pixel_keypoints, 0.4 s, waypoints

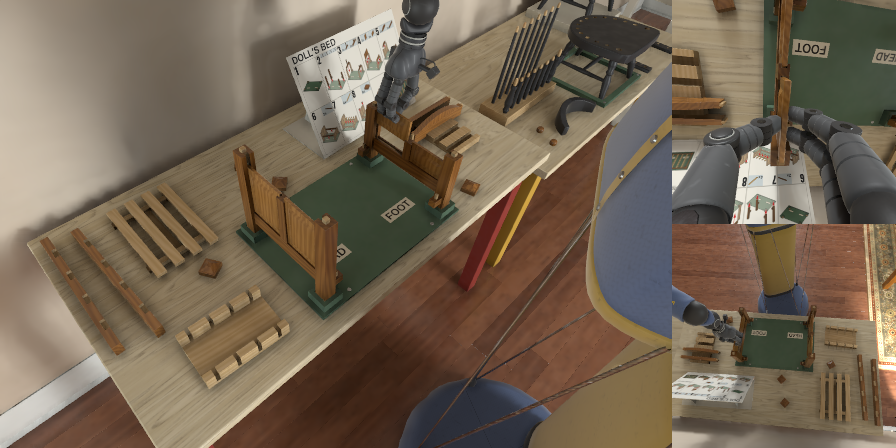R 149 -286 1182, -12 68 72, -72 44 -54, 2, tips 0 -13 176, 15 11 177, -15 11 178. Base. Camera 1694, 2 -64 -77

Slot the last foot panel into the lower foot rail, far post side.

R565291531557351527554353530t500521489i500483492m500483493 B500500500
